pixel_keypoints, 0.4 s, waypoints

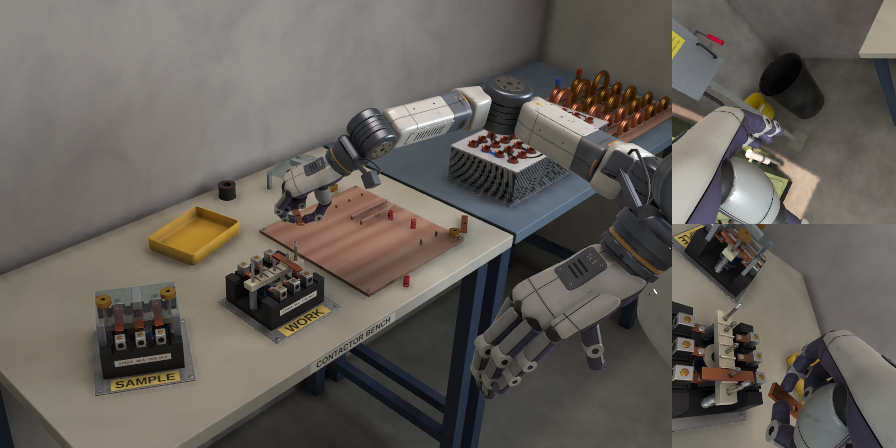R -71 -2 1512, -19 77 61, -96 -2 -27, 3, tips 18 33 106, 19 58 108, 6 45 63, -10 43 56, -22 42 51. L 197 136 784, -3 86 51, 99 -6 16, 96, tips 15 12 123, 21 -106 124, 4 -106 125, -13 -107 122, -28 -104 102. Base. Camera 904, 3 -86 -51

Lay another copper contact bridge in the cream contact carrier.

R453469459437545458430547455t500505497i501493497m500499500r500499500l500500500 L722554500 B500500500
